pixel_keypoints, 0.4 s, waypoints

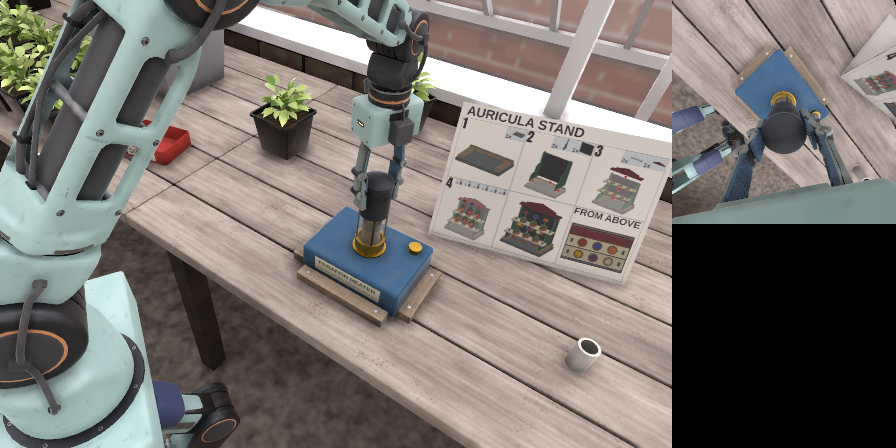R 73 -57 782, -4 73 69, 87 -32 39, 56. Base. Camera 697, 5 -73 -68

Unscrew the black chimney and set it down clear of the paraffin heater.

R548366499537467490541436508 B500500500
